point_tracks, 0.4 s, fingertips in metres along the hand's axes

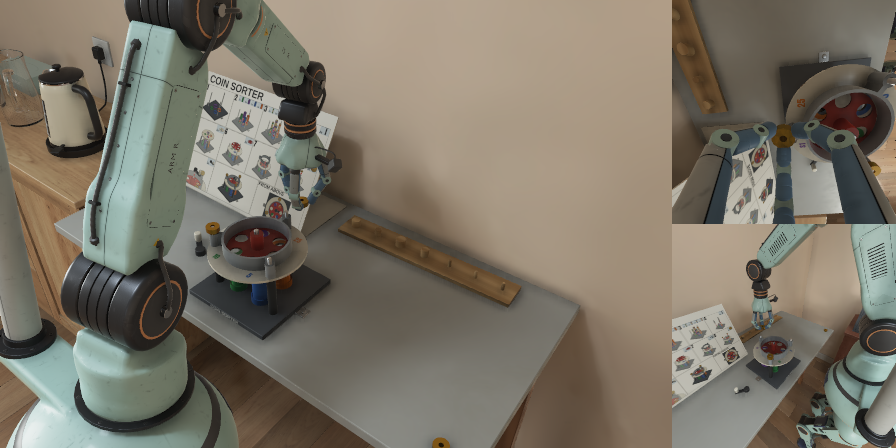R -68 -50 1176, -2 81 59, -96 16 -24, 21, tips 0 -18 147, 15 9 146, -17 10 146. Base. Camera 847, 1 -80 -59
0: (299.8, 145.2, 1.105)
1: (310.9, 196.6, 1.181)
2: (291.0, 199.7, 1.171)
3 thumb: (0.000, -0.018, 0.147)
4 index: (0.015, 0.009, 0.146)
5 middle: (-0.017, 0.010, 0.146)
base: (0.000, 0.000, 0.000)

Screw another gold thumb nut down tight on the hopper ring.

0: (283.6, 136.3, 1.105)
1: (290.2, 186.9, 1.185)
2: (281.1, 192.4, 1.168)
3 thumb: (0.000, -0.005, 0.140)
4 index: (0.001, -0.001, 0.138)
5 middle: (-0.002, -0.001, 0.138)
